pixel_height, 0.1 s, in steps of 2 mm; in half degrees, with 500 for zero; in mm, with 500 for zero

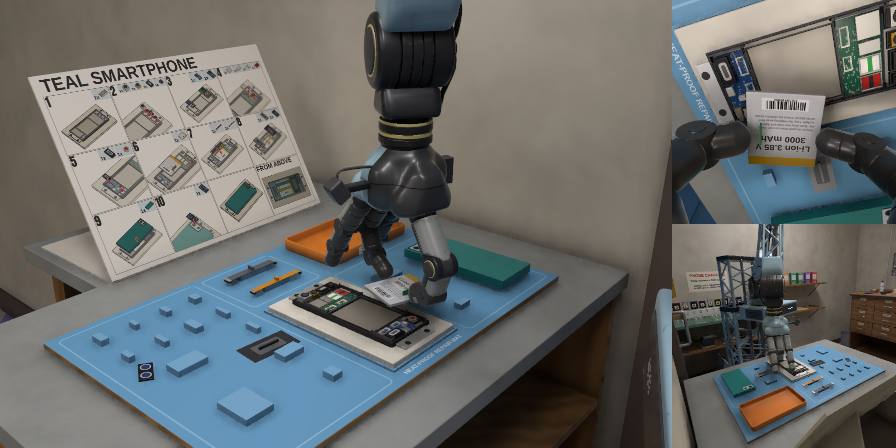R 76 393 795, 0 100 0, -50 0 87, 48, tips 0 -37 160, 30 110 168, 0 34 161, -30 110 168. Camera 1308, 0 37 93, 100 0 0

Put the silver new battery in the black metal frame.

R390287457500448500496t500502499i500500500m500497499r500500500
